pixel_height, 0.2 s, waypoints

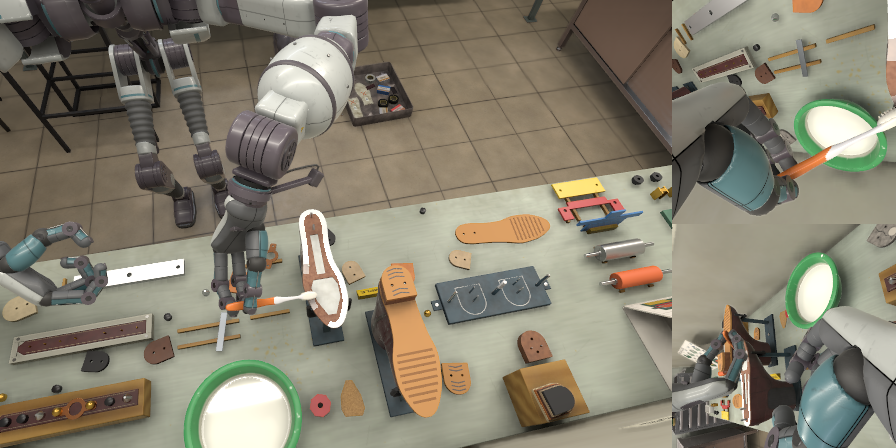R -370 610 299, 87 1 50, 40 59 -70, 16, tips 24 33 133, 26 84 136, 9 54 93. L -125 626 221, 13 36 -92, 68 -71 -18, 3, tips 21 -45 154, 31 -68 154, 6 -69 156. Base. Camera 909, 3 86 51, 100 -3 0

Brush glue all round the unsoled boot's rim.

R099251299500500500501t501500500i500500500m500500499 L242295283500500501497t502473489i499513494m500509496 B500500500
